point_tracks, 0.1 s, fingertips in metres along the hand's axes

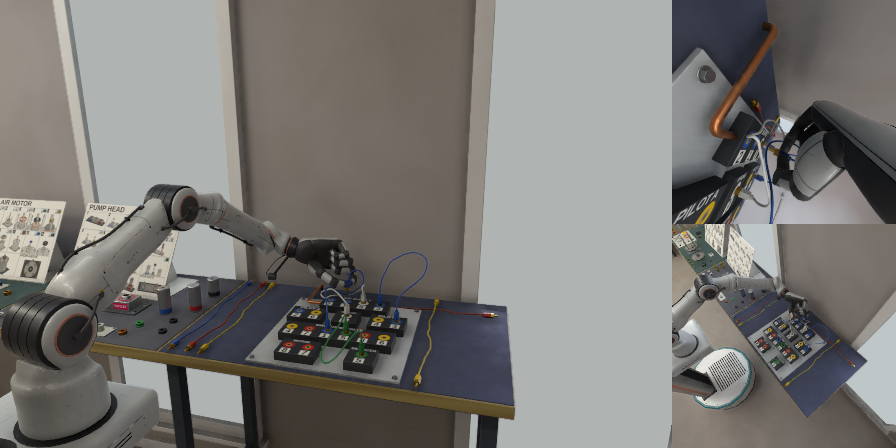R 41 177 1429, 63 52 -58, 73 -13 67, 0, tips 24 52 155, 26 78 157, 9 64 88, -14 62 79, -32 60 72. Base. Camera 1477, -2 -97 -26
0: (323.9, 260.2, 1.498)
1: (346.6, 284.1, 1.423)
2: (351.4, 282.7, 1.436)
3 thumb: (0.024, 0.052, 0.155)
4 index: (0.026, 0.078, 0.157)
5 middle: (0.009, 0.064, 0.088)
6 ring: (-0.014, 0.062, 0.079)
7 little: (-0.032, 0.060, 0.072)
base: (0.000, 0.000, 0.000)

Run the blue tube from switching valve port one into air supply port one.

0: (324.1, 262.6, 1.500)
1: (346.8, 286.7, 1.424)
2: (351.6, 285.2, 1.437)
3 thumb: (0.029, 0.064, 0.148)
4 index: (0.029, 0.066, 0.150)
5 middle: (0.009, 0.064, 0.089)
6 ring: (-0.014, 0.062, 0.078)
7 little: (-0.031, 0.059, 0.072)
